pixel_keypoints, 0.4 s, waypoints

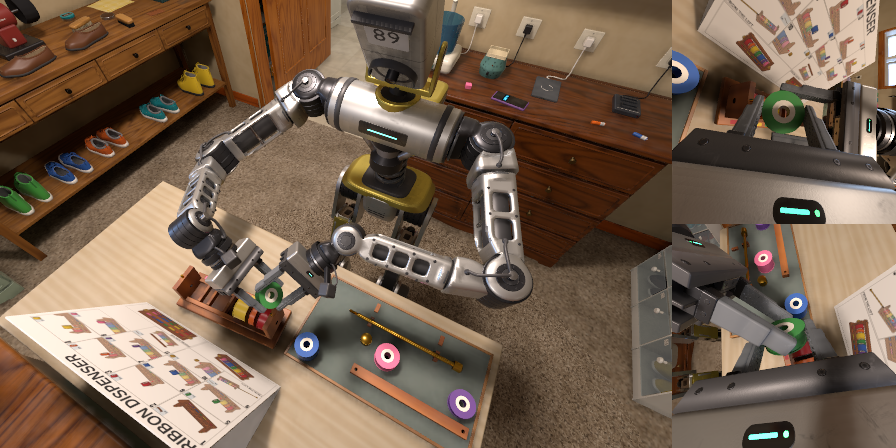R -144 151 677, 62 68 38, -46 71 -52, 55. L -136 151 670, -78 59 22, -62 -69 -38, 55. Base. Camera 799, 1 -59 -81

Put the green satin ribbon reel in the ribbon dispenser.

R390550500441585496423623503 L478558500421585497449622504 B500500500
